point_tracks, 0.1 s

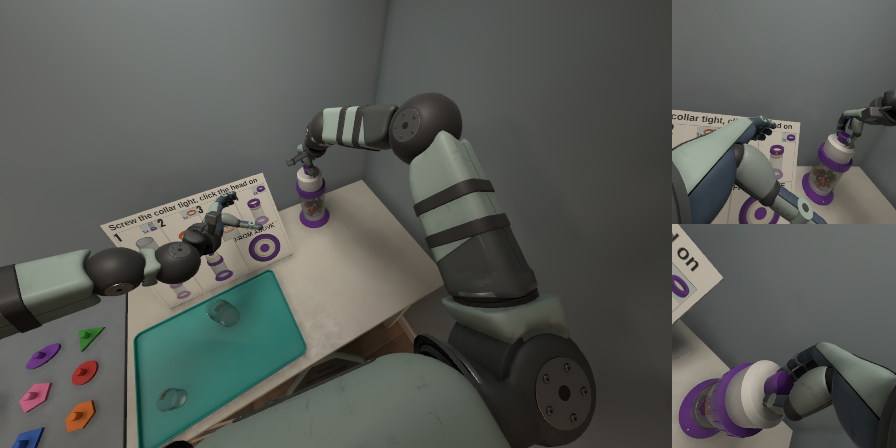R -92 -177 722, 1 58 82, -45 -73 52, 24, tips 11 19 104, 14 56 105, -2 55 105, -8 36 47. L -212 -34 542, 66 -18 73, 66 60 -45, 81, tips 13 27 93, 18 -105 94, 3 -106 95, -11 -106 92. Base. Head -20 54. Camera 723, 0 -59 -81
0: (301.9, 134.7, 0.624)
1: (309.2, 172.3, 0.711)
2: (304.0, 164.1, 0.734)
3: (0.011, 0.019, 0.104)
4: (0.014, 0.056, 0.105)
5: (-0.002, 0.055, 0.105)
6: (-0.008, 0.036, 0.047)
10: (191.6, 216.5, 0.455)
11: (257.9, 221.4, 0.520)
12: (237.8, 197.4, 0.565)
13: (0.013, 0.027, 0.093)
14: (0.018, -0.105, 0.094)
15: (0.003, -0.106, 0.095)
16: (-0.011, -0.106, 0.092)
base: (0.000, 0.000, 0.000)
head: (-0.350, 0.943)

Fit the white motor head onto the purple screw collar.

0: (303.6, 140.4, 0.640)
1: (310.0, 175.2, 0.730)
2: (306.7, 169.9, 0.745)
3: (0.017, 0.062, 0.083)
4: (0.016, 0.033, 0.096)
5: (0.005, 0.034, 0.094)
10: (192.3, 215.6, 0.457)
11: (258.2, 220.6, 0.522)
12: (238.2, 196.9, 0.567)
13: (0.013, 0.027, 0.094)
14: (0.018, -0.105, 0.093)
16: (-0.011, -0.107, 0.092)
